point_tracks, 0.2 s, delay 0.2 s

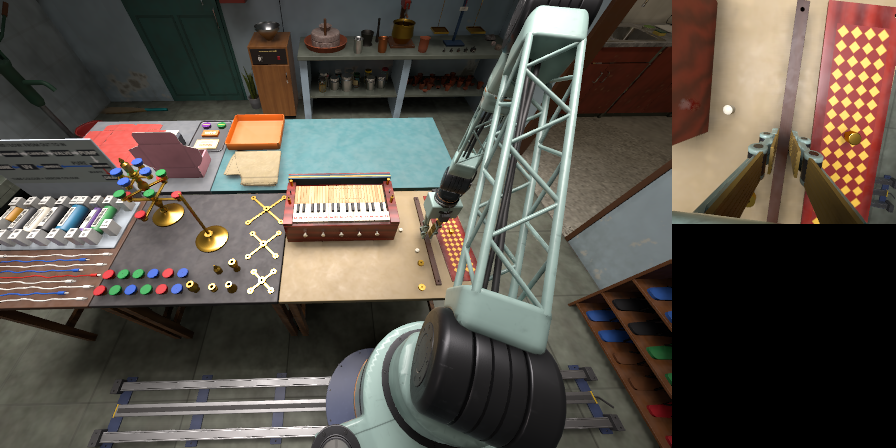R 426 44 1161, 0 59 81, 100 -1 1, 21. Base. Camera 1000, 0 -59 -81
0: (434.7, 216.8, 1.064)
1: (422.0, 232.5, 1.160)
2: (430.8, 232.4, 1.161)
base: (0.000, 0.000, 0.000)

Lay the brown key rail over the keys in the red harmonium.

0: (438.6, 206.6, 1.012)
1: (426.2, 224.0, 1.109)
2: (432.9, 223.8, 1.109)
